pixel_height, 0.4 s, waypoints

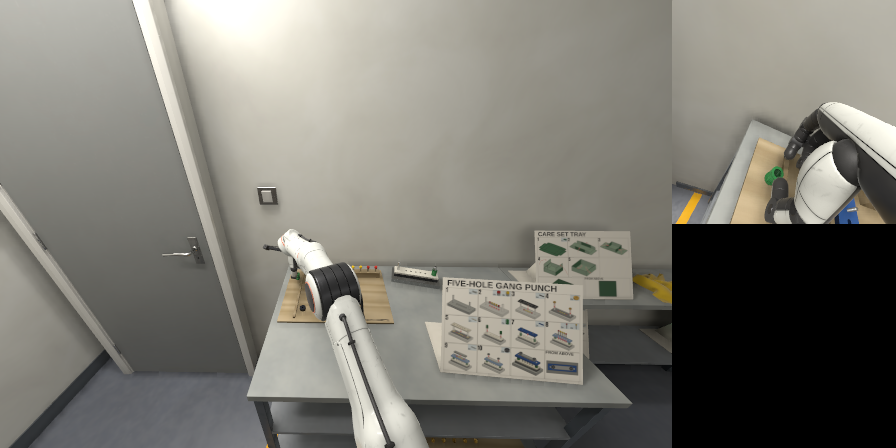R -183 706 854, -8 100 2, 18 0 98, 18, tips 24 39 154, 24 94 156, 9 62 105, -14 57 94, -30 55 84. Base. Camera 756, 0 46 89, 100 0 0

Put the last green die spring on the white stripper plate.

R297276019500500500501t500500500i500500500m500500499r500500499l500501499 B500500500
